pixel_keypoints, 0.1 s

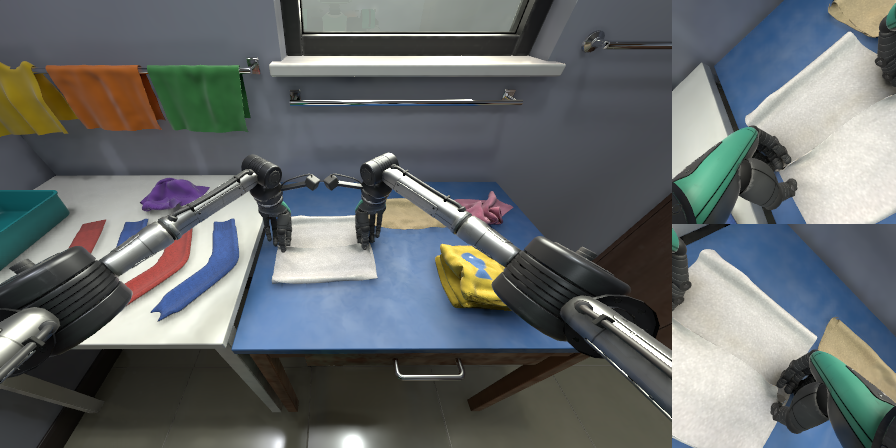R 74 47 649, 2 97 25, -5 -25 97, 21, tips 15 29 124, 21 65 125, 4 65 125, -13 65 122, -27 67 109. L -137 55 640, 2 97 25, 5 25 -97, 21, tips 15 -29 124, 21 -65 125, 4 -65 125, -12 -65 122, -28 -67 109. Base. Head 0 33. Camera 1257, 0 -73 -68

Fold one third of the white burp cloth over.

R527459498527527509525521496t500500500i500500500m500501500r501501500l500500500 L444462498447532509449525496t500500500i500500500m500499501r500500500l500500500 B500500500
